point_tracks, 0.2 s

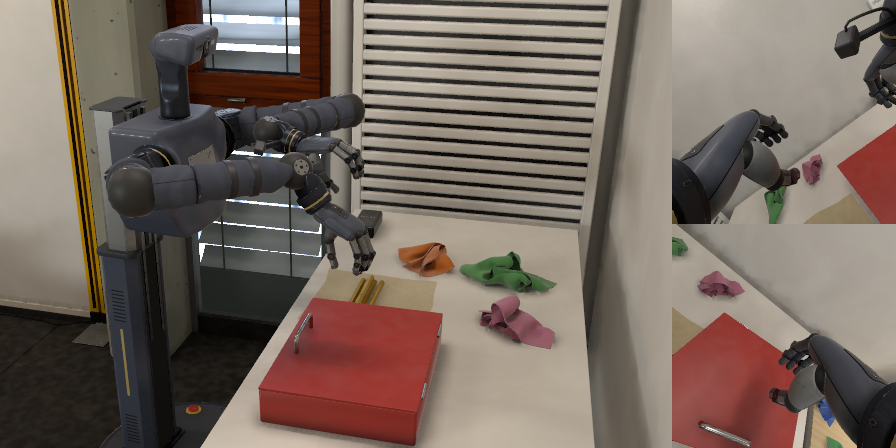R 24 81 1598, 0 93 37, 97 9 -23, 39, tips 15 20 125, 21 74 125, 4 74 125, -12 71 122, -28 73 109. L 21 -100 1795, 57 82 6, -71 46 53, 50, tips 15 -14 124, 21 -79 125, 4 -80 126, -12 -80 122, -27 -82 109. Base. Camera 1747, 0 -93 -38
0: (347.1, 207.7, 1.553)
1: (332.9, 261.3, 1.605)
2: (360.8, 264.4, 1.591)
3: (0.015, 0.020, 0.125)
4: (0.021, 0.074, 0.125)
5: (0.004, 0.074, 0.125)
6: (-0.012, 0.071, 0.122)
7: (-0.028, 0.073, 0.109)
10: (314.0, 135.9, 1.788)
11: (333.1, 186.8, 1.813)
12: (355.3, 171.8, 1.776)
13: (0.015, -0.014, 0.124)
14: (0.021, -0.079, 0.125)
15: (0.004, -0.080, 0.126)
16: (-0.012, -0.080, 0.122)
17: (-0.027, -0.082, 0.109)
base: (0.000, 0.000, 0.000)

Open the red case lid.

0: (331.8, 222.7, 1.573)
1: (317.3, 275.1, 1.625)
2: (346.4, 278.4, 1.611)
3: (0.015, 0.018, 0.125)
4: (0.021, 0.075, 0.125)
5: (0.004, 0.075, 0.125)
6: (-0.012, 0.076, 0.121)
7: (-0.027, 0.077, 0.110)
10: (313.9, 136.0, 1.788)
11: (333.0, 186.9, 1.813)
12: (355.1, 171.8, 1.776)
13: (0.015, -0.014, 0.125)
14: (0.021, -0.079, 0.126)
15: (0.004, -0.079, 0.125)
base: (0.000, 0.000, -0.001)
